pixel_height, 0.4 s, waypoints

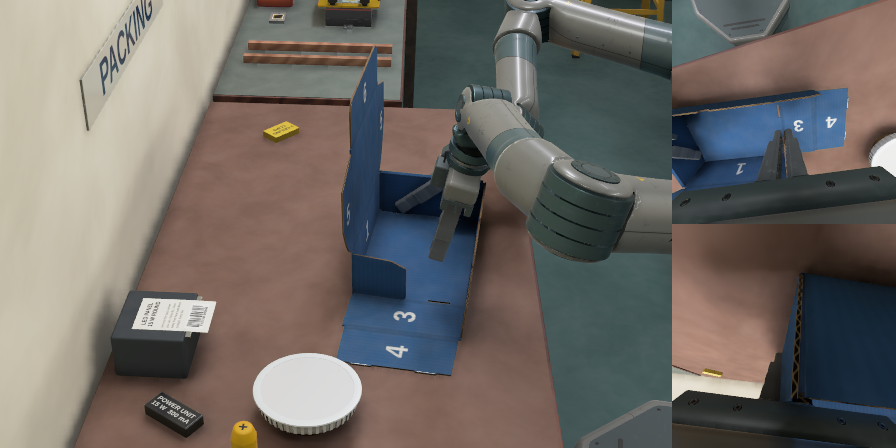R 127 1016 1658, -74 66 15, -20 0 -98, 9. L 161 923 1364, -20 98 8, -19 4 -98, 7. Base. Camera 1041, 0 54 84, 100 0 0

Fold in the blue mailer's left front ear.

R403204018501500505491 L481290086493501483493 B500500500
